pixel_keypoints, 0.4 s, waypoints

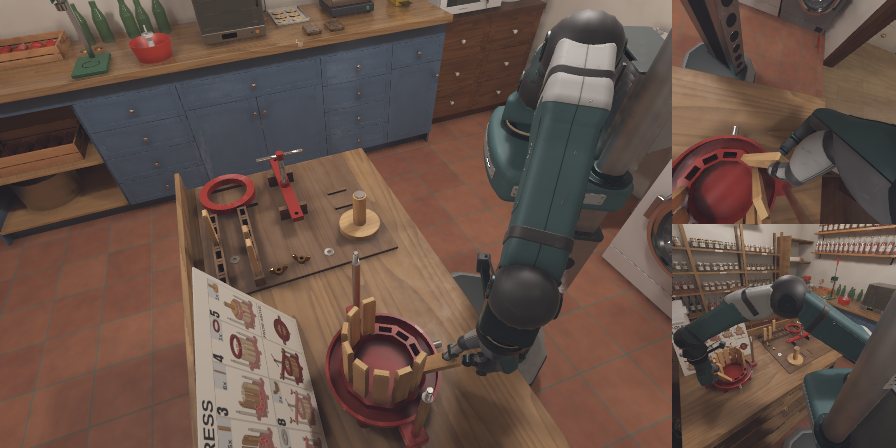R 201 225 624, -53 45 72, 81 52 27, 3, tips 15 31 125, 16 55 126, 6 45 64. Base. Camera 774, -5 -70 -71

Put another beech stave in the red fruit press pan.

R661653529598675527606682524t501508498i501493498m500500500 B500500500
